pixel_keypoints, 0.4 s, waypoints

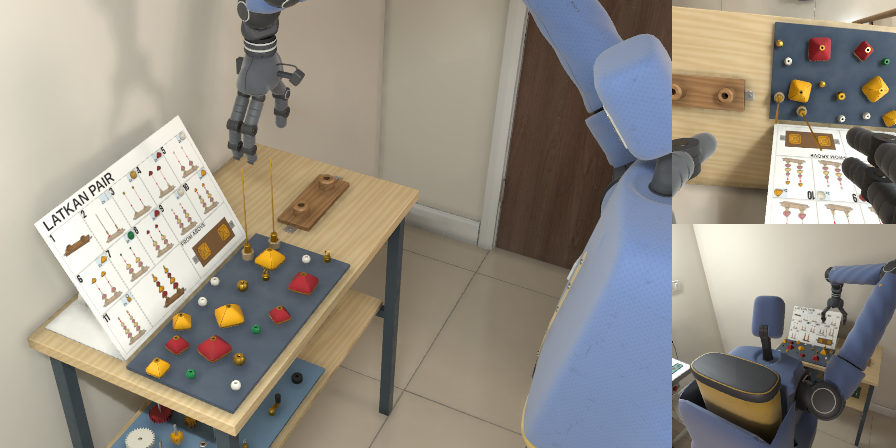R -142 -172 1723, -3 80 60, -44 53 -73, 117, tips 0 -73 177, 15 66 178, -15 66 178. Base. Camera 1945, 1 -80 -60

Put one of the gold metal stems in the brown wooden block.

R432302509442364503417402515t500513500i500480500m500480500 B500500500
